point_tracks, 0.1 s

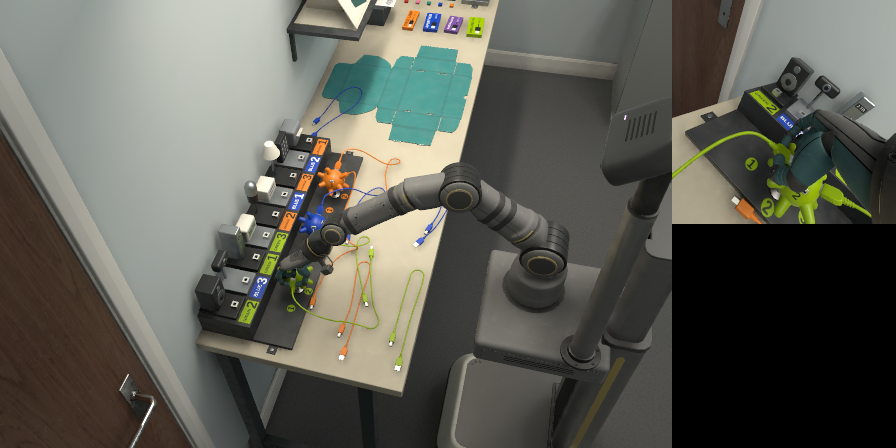R -110 157 1700, -2 78 62, -99 -9 8, 5, tips 14 27 90, 16 51 92, 5 37 53. Base. Camera 1491, -7 -64 -77
0: (290.4, 249.2, 1.625)
1: (296.4, 285.4, 1.699)
2: (286.7, 284.4, 1.701)
3: (0.014, 0.027, 0.090)
4: (0.016, 0.051, 0.092)
5: (0.005, 0.037, 0.053)
base: (0.000, 0.000, 0.000)

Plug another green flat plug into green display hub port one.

0: (291.5, 243.9, 1.638)
1: (294.7, 284.3, 1.697)
2: (287.1, 283.2, 1.700)
3: (0.015, 0.034, 0.088)
4: (0.017, 0.043, 0.088)
